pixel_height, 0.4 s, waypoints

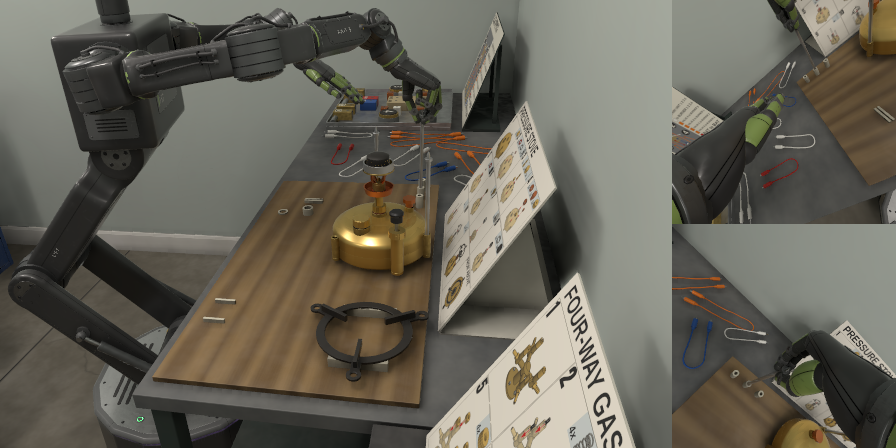R 165 393 1236, 0 100 0, 100 0 -2, 0, tips 15 41 124, 23 55 125, 6 54 124, -10 41 57, -22 41 52. L -64 416 1438, -4 100 1, -98 -4 19, 30, tips 55 -104 74, 27 -144 97, 5 -153 102, -18 -145 97, -40 -123 85. Base. Camera 601, -3 46 89, 100 5 0

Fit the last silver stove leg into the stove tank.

R418100245500500500500t501507498i499495499m500498499r499502499l500501498 L319106185500500500499t500500500i500501500m500501501l500500500 B500500500
